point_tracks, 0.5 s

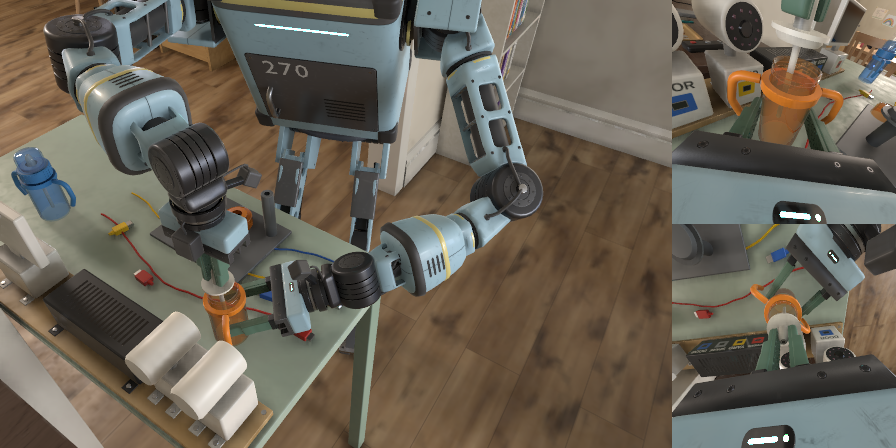R -176 73 750, -2 71 70, 88 34 -33, 13. L -168 143 830, -97 25 3, -16 -69 70, 59. Base. Camera 739, 1 -72 -70
0: (200.7, 213.3, 0.666)
1: (205.3, 268.6, 0.755)
2: (223.5, 277.1, 0.745)
10: (302.7, 292.7, 0.826)
11: (230.6, 292.1, 0.858)
12: (231.5, 331.8, 0.802)
base: (0.000, 0.000, 0.000)

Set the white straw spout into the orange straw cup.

0: (203.1, 216.5, 0.673)
1: (208.3, 271.4, 0.762)
2: (224.4, 279.0, 0.752)
10: (302.6, 292.5, 0.826)
11: (230.6, 293.4, 0.856)
12: (231.4, 330.1, 0.804)
